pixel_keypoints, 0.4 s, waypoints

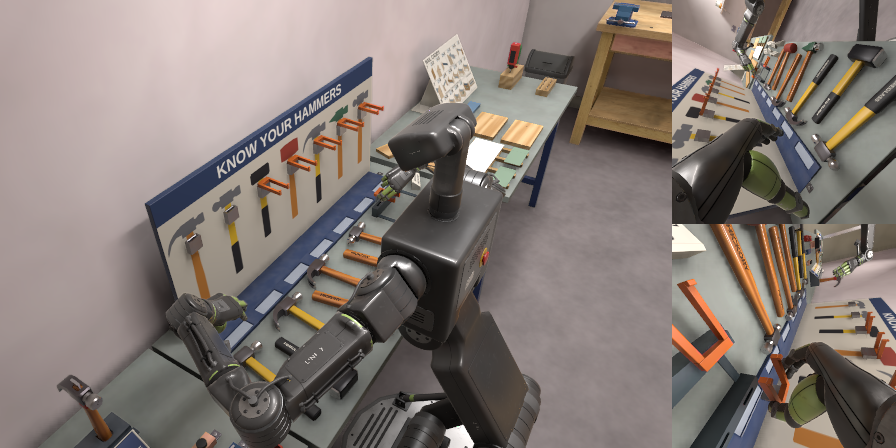R 178 -112 1864, -54 38 75, -53 54 -65, 40, tips 15 19 124, 24 74 126, 7 74 125, -10 42 57, -22 41 51. L -273 259 1259, -24 59 77, -67 47 -57, 96, tips 15 12 123, 21 -106 124, 4 -106 125, -13 -107 122, -28 -104 102. Base. Camera 1186, -2 -78 -62

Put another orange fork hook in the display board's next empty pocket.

R557430451538448451533459456t503529492i498486497m499486496r500501499l500500499 L393622500 B500500500
